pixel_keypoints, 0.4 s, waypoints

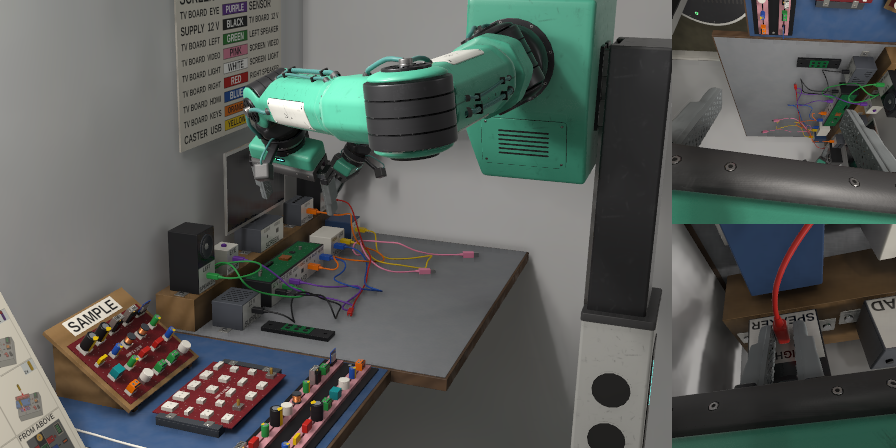R -13 -76 2647, -46 78 42, -36 27 -89, 18. L -61 -42 1578, 14 69 71, -89 -23 40, 110. Base. Camera 803, 1 -96 -29

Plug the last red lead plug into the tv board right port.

R523390489505442490500447490 L450378499429447499498473499 B499500499
